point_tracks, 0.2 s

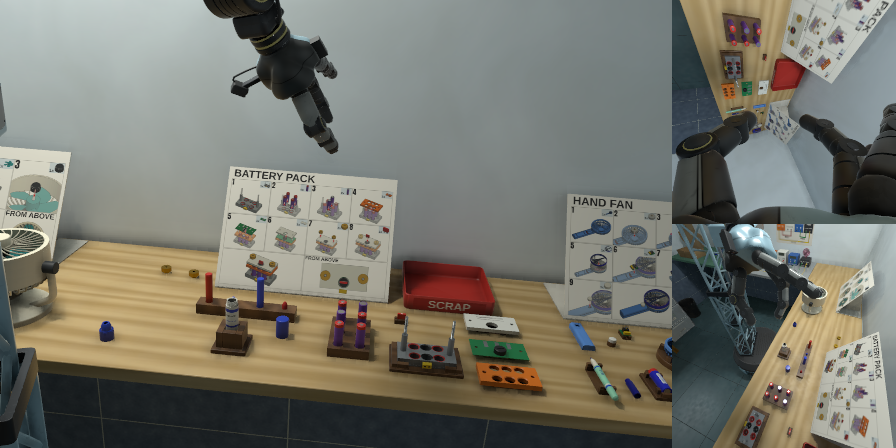R -18 -176 1012, 44 59 68, -10 -72 69, 58, tips 0 -50 176, 30 125 157, 0 32 178, -30 125 157. Camera 654, 6 -93 -35
0: (291.3, 69.9, 0.931)
1: (326.9, 136.3, 0.985)
2: (323.0, 109.7, 1.039)
3: (0.000, -0.050, 0.176)
4: (0.030, 0.125, 0.157)
5: (0.000, 0.032, 0.178)
6: (-0.030, 0.125, 0.157)

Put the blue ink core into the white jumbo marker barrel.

0: (291.7, 68.1, 0.937)
1: (326.8, 131.8, 0.995)
2: (322.2, 111.5, 1.040)
3: (0.000, -0.038, 0.176)
4: (0.030, 0.124, 0.157)
5: (0.000, 0.027, 0.178)
6: (-0.030, 0.124, 0.157)
